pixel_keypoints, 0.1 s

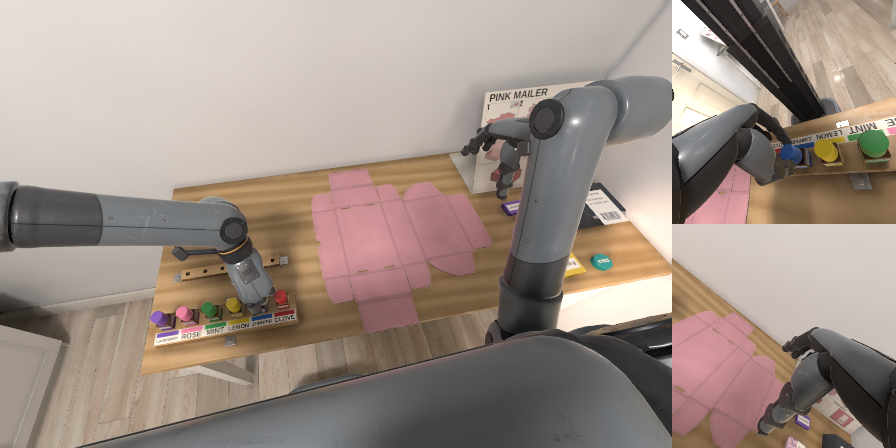R 290 -105 541, 0 55 83, -21 -81 54, 96, tips 17 -13 122, 29 106 123, 6 107 125, -18 107 121. L -179 166 633, -5 48 88, -56 -74 37, 9, tips 15 -30 123, 25 -64 124, 6 -45 63, -14 -43 56. Base. Camera 712, 0 -55 -83

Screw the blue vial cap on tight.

R682336499 L406588496420603497420616499t504481494i498519493m500500500r500501500 B500500500
